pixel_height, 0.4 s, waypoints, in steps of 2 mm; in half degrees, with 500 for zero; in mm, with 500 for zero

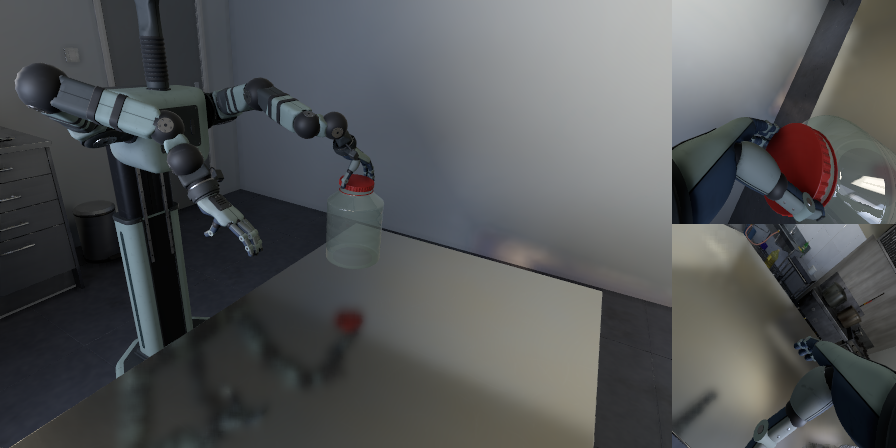R -208 401 777, 1 100 0, 87 -1 -49, 81, tips 13 -31 89, 18 110 89, 3 110 91, -11 111 88. L 76 365 1133, -5 99 9, -77 2 -64, 81, tips 13 16 100, 18 -93 102, 4 -93 104, -11 -91 101. Camera 1410, 1 40 92, 100 -3 0

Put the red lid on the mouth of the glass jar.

R231245505500500500500t500500500i500500500m500499500r500500500 L356184518490500495500t497491502i498512504m500507501r501507502
